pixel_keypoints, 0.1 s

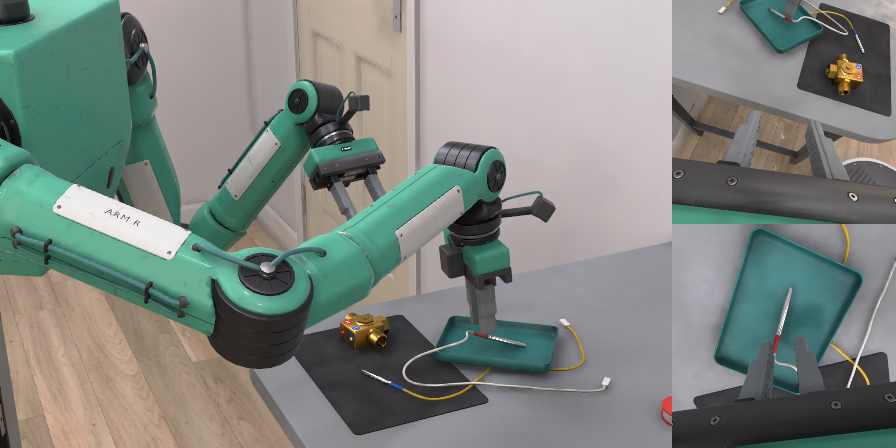R 193 125 1467, 14 91 40, 28 35 -89, 21. L 51 -12 1660, 40 84 -38, -86 21 -46, 45. Camera 730, -3 -92 -38

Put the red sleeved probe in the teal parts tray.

R635463486 L501389500514494500551480500
